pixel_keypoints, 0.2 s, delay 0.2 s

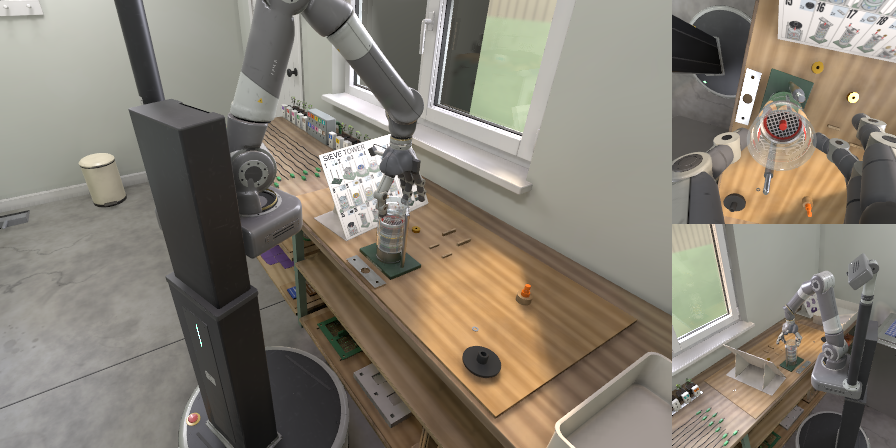R 172 -61 1159, -1 85 53, 70 -38 61, 79, tips 0 -55 176, 30 95 176, 0 47 178, -30 95 176. Base. Camera 780, 0 -85 -53

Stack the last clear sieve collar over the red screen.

R560416505548479509565465501t500515499i500500500m500478496r500500500 B500500500
